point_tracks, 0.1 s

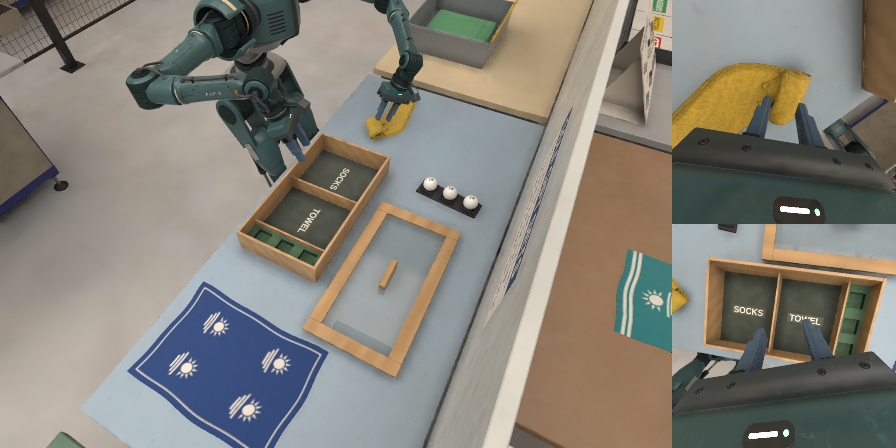R -88 -198 1107, 43 59 68, -14 79 -60, 50. L 168 -378 1477, -35 67 65, -88 0 -47, 34. Base. Camera 1009, -2 -61 -80
0: (278.2, 113.2, 1.025)
1: (304.2, 139.4, 1.128)
2: (299.2, 157.3, 1.086)
10: (397.8, 85.8, 1.398)
11: (376.3, 115.0, 1.464)
12: (389.0, 116.9, 1.489)
base: (0.000, 0.000, 0.000)

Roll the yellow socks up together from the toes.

0: (278.1, 113.4, 1.025)
1: (304.1, 139.5, 1.128)
2: (299.1, 157.5, 1.086)
10: (390.5, 86.1, 1.383)
11: (372.1, 116.4, 1.459)
12: (387.2, 116.8, 1.480)
